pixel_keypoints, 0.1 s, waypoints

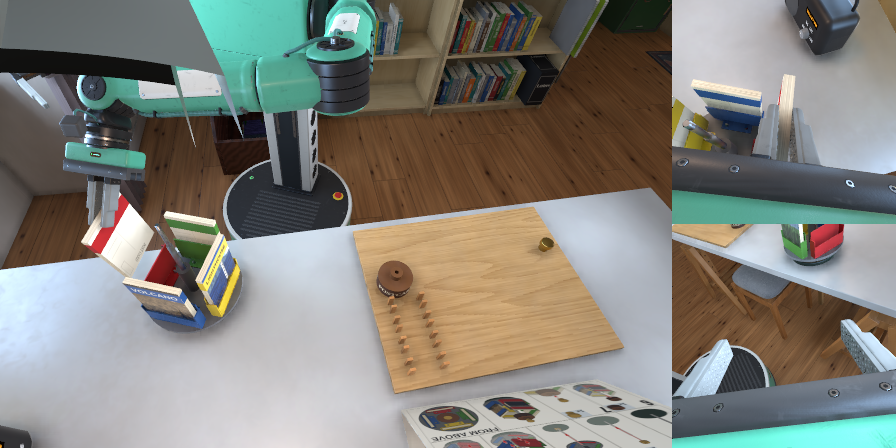R -640 -320 873, 67 73 12, -62 64 -45, 110. L -397 -8 619, -14 98 10, -98 -15 9, 12. Base. Camera 790, 3 -59 -80

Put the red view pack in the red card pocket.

R195240500258280500206319500 L285402533274503532284505533 B500500500
